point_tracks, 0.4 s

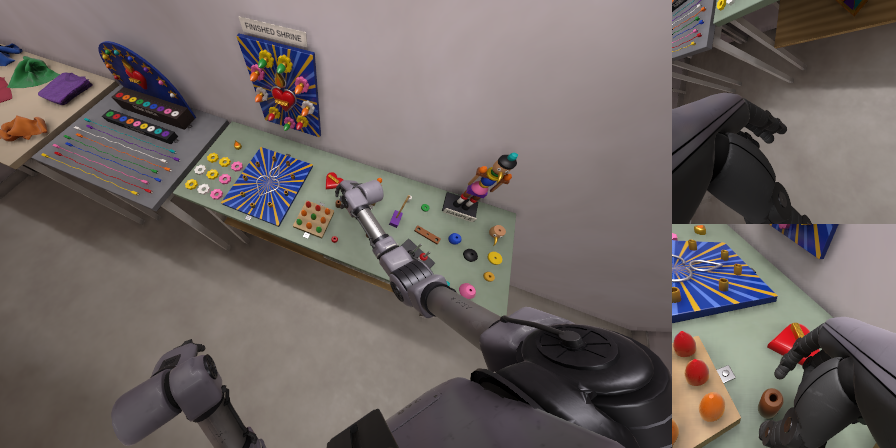R 19 -100 940, -29 48 83, -21 -88 43, 28, tips 15 17 125, 23 75 126, 5 43 74, -11 40 66, -27 38 59. L -345 371 558, -8 76 64, 42 61 -67, 96, tips 15 12 123, 26 -105 124, 5 -106 125, -16 -106 122, -40 -102 103. Base. Head -28 66. Camera 887, 0 -41 -91
0: (349.5, 181.1, 0.841)
1: (340.8, 203.9, 0.930)
2: (338.3, 194.5, 0.951)
3: (0.015, 0.017, 0.125)
4: (0.023, 0.075, 0.126)
5: (0.005, 0.043, 0.074)
6: (-0.011, 0.040, 0.066)
7: (-0.027, 0.038, 0.059)
10: (179.2, 353.2, 0.481)
11: (197.0, 398.2, 0.520)
12: (196.5, 348.9, 0.597)
13: (0.015, 0.012, 0.123)
14: (0.026, -0.105, 0.124)
15: (0.005, -0.106, 0.125)
16: (-0.016, -0.106, 0.122)
17: (-0.040, -0.102, 0.103)
base: (0.000, 0.000, 0.000)
head: (-0.487, 1.150)

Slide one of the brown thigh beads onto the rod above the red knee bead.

0: (348.6, 181.4, 0.863)
1: (340.0, 202.6, 0.955)
2: (338.1, 195.5, 0.970)
3: (0.016, 0.026, 0.124)
4: (0.022, 0.066, 0.125)
5: (0.005, 0.043, 0.072)
6: (-0.011, 0.040, 0.064)
7: (-0.027, 0.038, 0.058)
10: (179.1, 353.1, 0.481)
11: (196.9, 398.1, 0.520)
12: (196.4, 348.8, 0.597)
